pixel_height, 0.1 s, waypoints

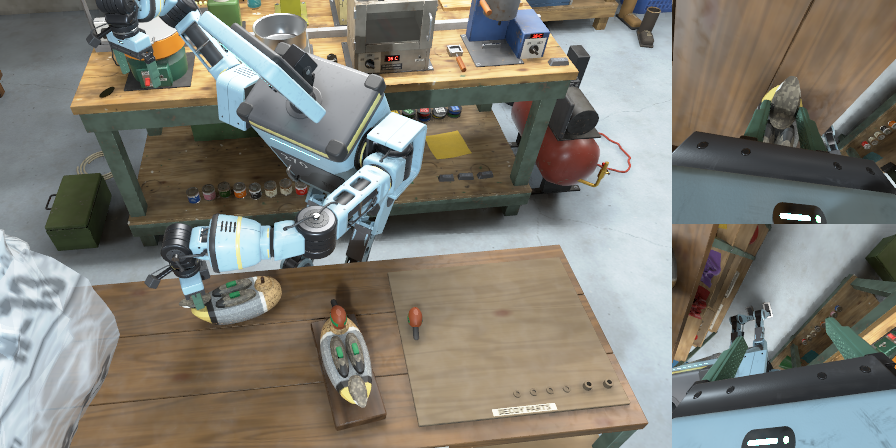R -531 777 1250, 0 100 0, -83 0 56, 110. L -365 1116 772, 0 100 -1, -37 1 93, 37. Base. Camera 1221, -1 74 67, 100 1 0

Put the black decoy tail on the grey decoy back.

R139074444500500500500 L198298097500501500490
